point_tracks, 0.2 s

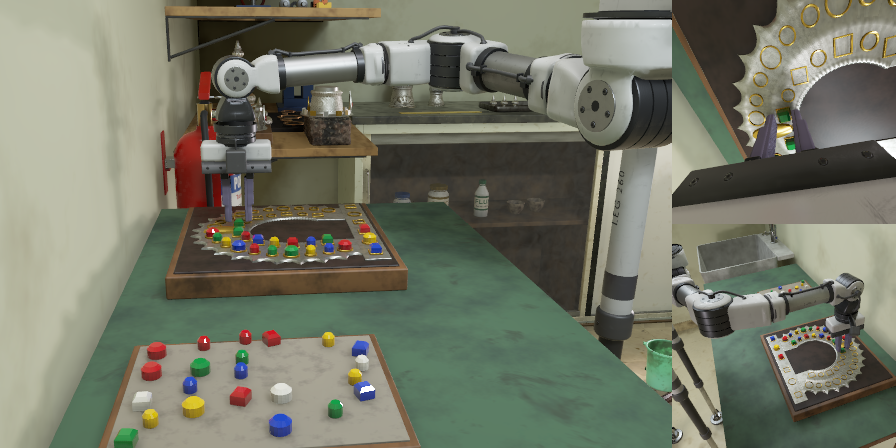R -163 -18 1137, -1 96 28, 99 -3 12, 22. Base. Camera 364, 1 -96 -28
0: (235.2, 141.2, 1.103)
1: (225.0, 212.8, 1.135)
2: (250.2, 212.1, 1.140)
base: (0.000, 0.000, 0.000)

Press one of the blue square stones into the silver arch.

0: (238.7, 132.2, 1.078)
1: (228.2, 205.6, 1.110)
2: (254.0, 205.1, 1.114)
